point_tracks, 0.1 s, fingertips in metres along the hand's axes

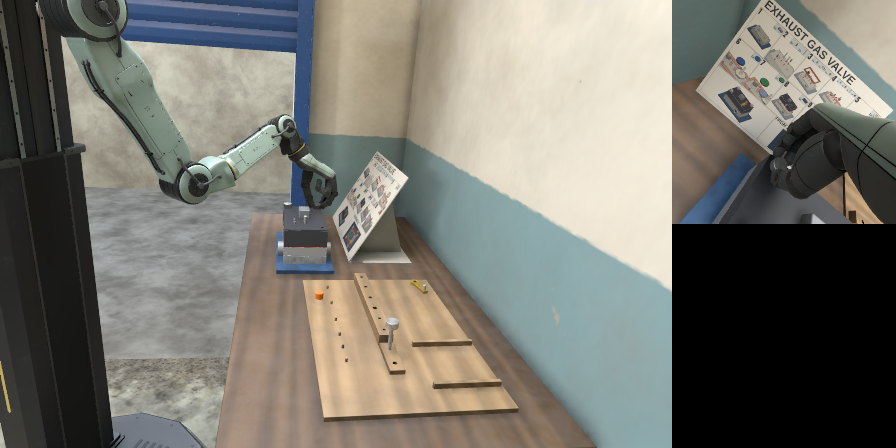R -58 -69 1437, -6 94 33, 97 -2 25, 15, tips 18 37 148, 31 71 150, 8 72 150, -13 51 67. Base. Camera 1343, 7 -94 -32
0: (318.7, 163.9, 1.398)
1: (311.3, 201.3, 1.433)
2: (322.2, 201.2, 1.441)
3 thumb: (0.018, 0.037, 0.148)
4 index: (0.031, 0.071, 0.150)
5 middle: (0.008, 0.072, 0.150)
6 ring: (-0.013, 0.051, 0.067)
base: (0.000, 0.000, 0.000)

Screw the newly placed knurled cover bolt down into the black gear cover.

0: (318.9, 163.8, 1.399)
1: (313.5, 200.9, 1.438)
2: (319.9, 201.5, 1.437)
3 thumb: (0.022, 0.053, 0.143)
4 index: (0.029, 0.064, 0.148)
5 middle: (0.008, 0.064, 0.146)
6 ring: (-0.013, 0.051, 0.068)
